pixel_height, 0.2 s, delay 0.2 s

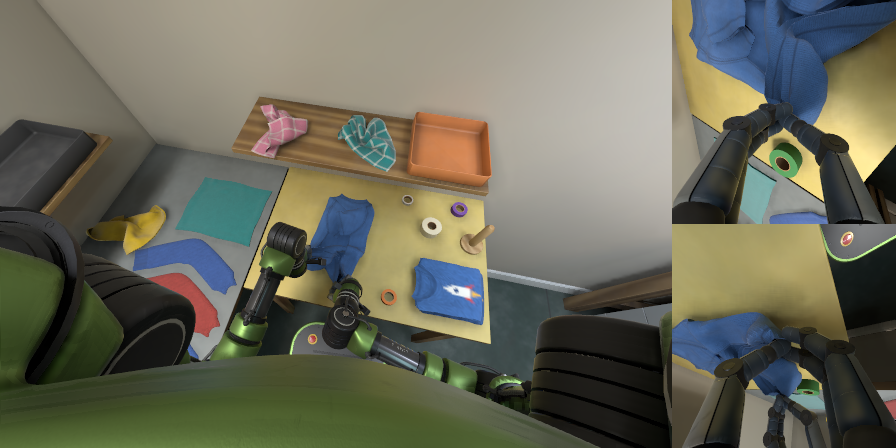R 9 826 197, -20 91 37, -61 19 -77, 0, tips 0 -1 141, 12 6 145, -12 4 143. L -99 793 291, 11 87 47, -9 48 -87, 0, tips 0 3 145, 12 0 145, -12 -7 148. Base. Camera 876, 0 89 46, 100 0 0

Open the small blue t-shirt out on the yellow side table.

R339288049t500512494i500487494m500491495 L297261084503539504500t500478486i500515491m500521489
